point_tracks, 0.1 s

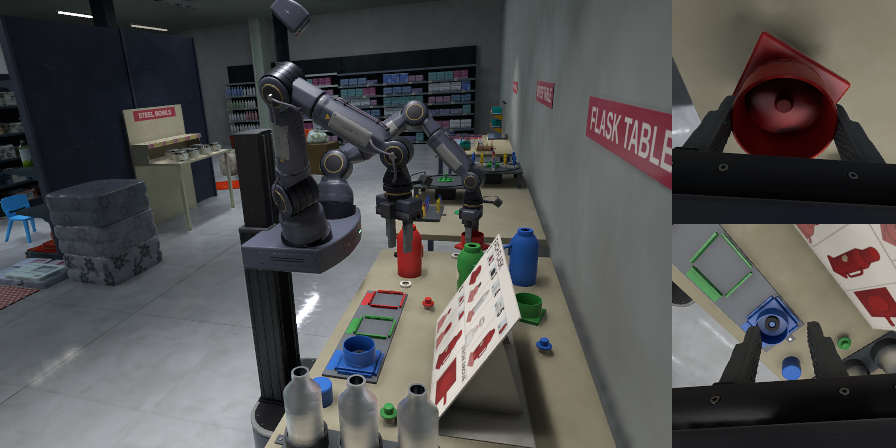R 154 51 1071, 7 95 30, 61 20 -77, 41. L 499 55 1628, 7 95 30, -52 29 -80, 81. Base. Camera 690, -6 -95 -30
0: (397.3, 195.9, 1.035)
1: (389.8, 241.1, 1.094)
2: (407.9, 247.1, 1.048)
10: (471.7, 206.6, 1.592)
11: (467.0, 242.5, 1.588)
12: (474.5, 233.7, 1.669)
base: (0.000, 0.000, 0.000)

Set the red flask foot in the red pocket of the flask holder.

0: (397.4, 195.9, 1.035)
1: (389.8, 241.1, 1.094)
2: (408.0, 247.0, 1.048)
10: (462.8, 202.3, 1.557)
11: (456.5, 238.4, 1.558)
12: (467.2, 230.8, 1.629)
